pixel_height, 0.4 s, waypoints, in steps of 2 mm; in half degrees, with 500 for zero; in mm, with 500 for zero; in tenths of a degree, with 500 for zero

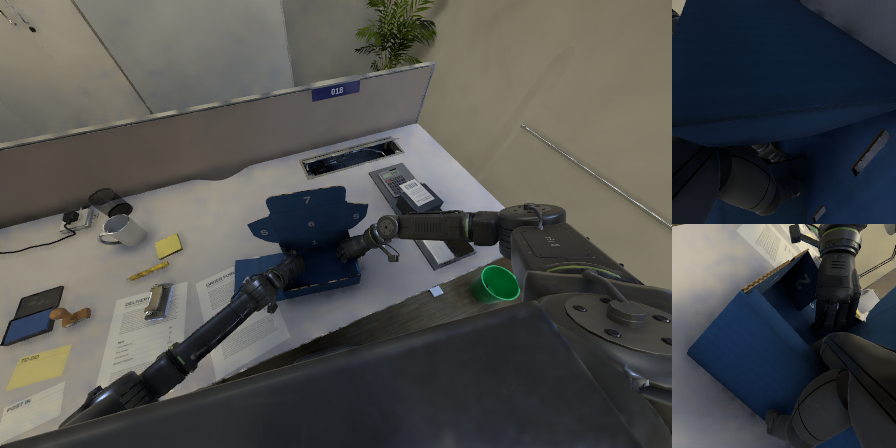R 50 696 321, -8 99 8, -98 -7 -21, 17, tips 12 27 102, 17 55 103, 4 60 103, -10 63 102, -23 65 92. L -146 698 311, -26 71 66, -93 0 -37, 0, tips 12 -33 103, 18 -44 106, 4 -42 103, -10 -39 101, -23 -40 91. Base. Camera 1459, 0 83 55, 100 0 0

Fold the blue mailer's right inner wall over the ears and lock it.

R351258381498500506483t502525490i500486496m500490499r500490500l500490500 L292262379501501500500t503472485i498521490m500504497r500500500l500499500 B500500500
